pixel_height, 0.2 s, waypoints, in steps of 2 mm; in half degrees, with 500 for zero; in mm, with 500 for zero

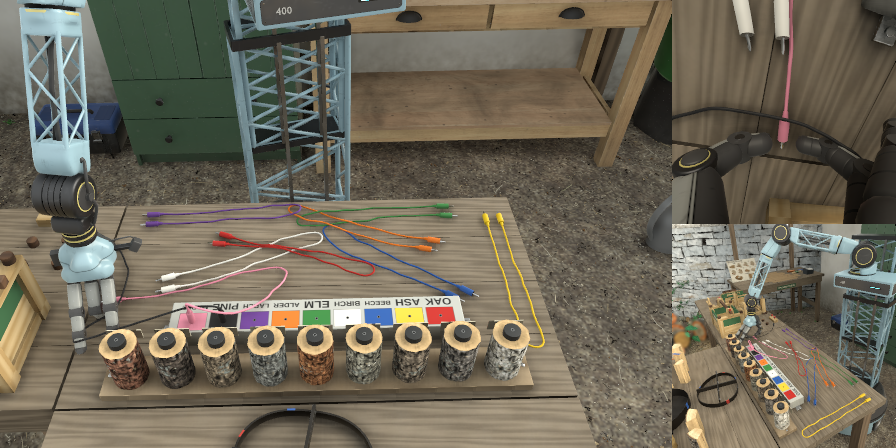R -489 944 773, 1 100 -7, 21 -7 -98, 28, tips 0 -26 158, 30 124 157, 0 25 160, -30 130 152. Camera 1751, -1 69 73, 100 1 0

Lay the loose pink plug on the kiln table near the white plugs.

R106300404501502500498t500500500i500501499m500499500r500500501
